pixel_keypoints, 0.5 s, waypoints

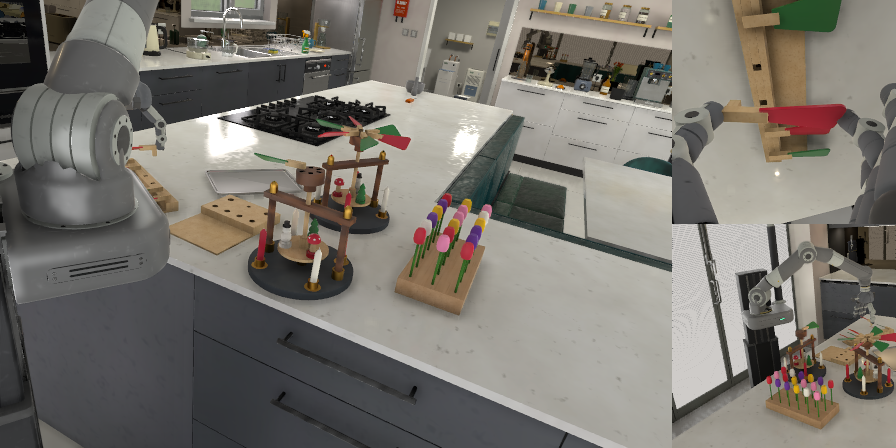R -554 -217 1289, -11 88 46, -86 14 -49, 113, tips 0 -71 176, 30 99 175, 0 65 178, -30 99 175. Base. Camera 569, 14 -89 -43

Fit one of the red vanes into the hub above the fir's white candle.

R328282436353358415308350462t500517501i500500500m500473499r500500500 B500500500
